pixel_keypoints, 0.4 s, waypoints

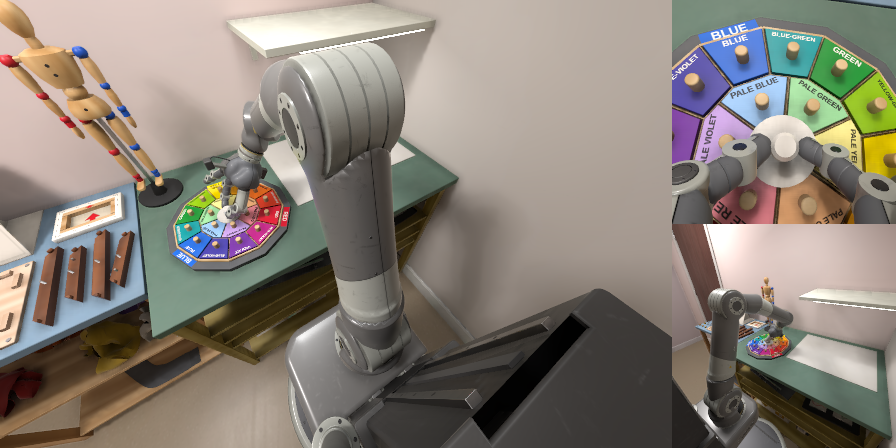R -323 -51 672, -53 71 46, -54 -70 46, 22, tips 0 -23 175, 30 117 164, 0 22 179, -30 111 168. Base. Camera 556, 0 -61 -79

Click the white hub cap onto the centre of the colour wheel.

R405422493395481488389462498t500491500i500502498m500509499r500502498 B500500500
